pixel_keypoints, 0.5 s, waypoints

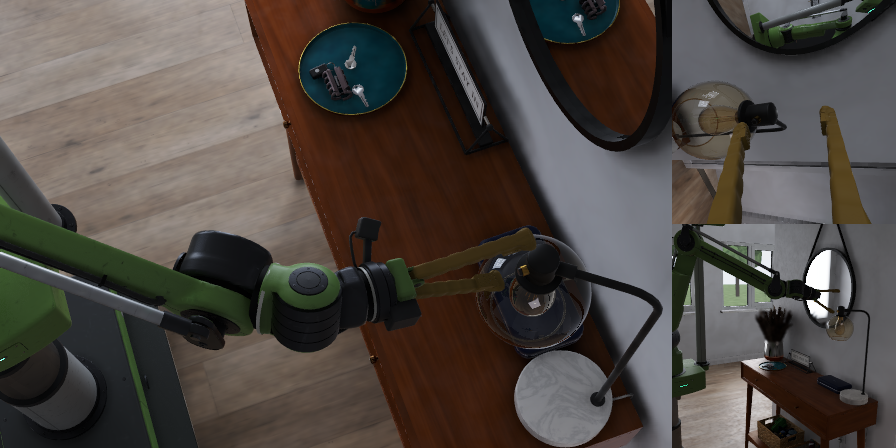R 205 44 1219, 93 -19 31, 19 -47 -86, 96. Camera 1697, -6 -41 -91

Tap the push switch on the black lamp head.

R596576501671577501704512501
